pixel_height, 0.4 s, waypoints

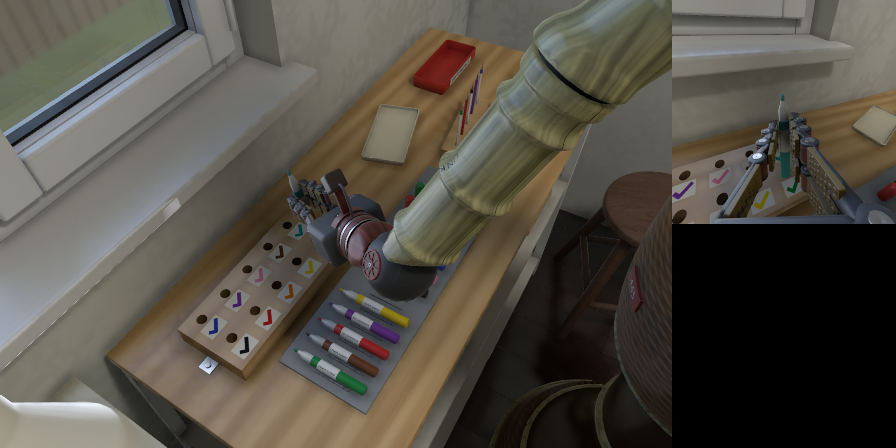R -87 609 580, -47 41 78, 83 -10 55, 14. Camera 755, -4 76 65, 100 6 0

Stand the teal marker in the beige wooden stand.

R283186147534511529486
